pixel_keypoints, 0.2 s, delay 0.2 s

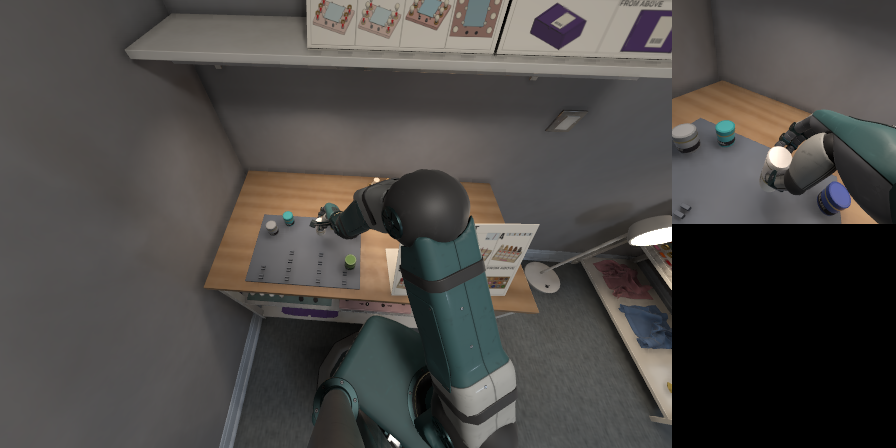R -56 -6 842, -44 43 79, 11 -85 52, 30, tips 15 23 124, 24 68 125, 7 69 125. Base. Head 35 58. Camera 850, 0 -53 -85

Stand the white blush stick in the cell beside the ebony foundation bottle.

R523457486505486497508474488t501512497i499492498m500495499 B500500500
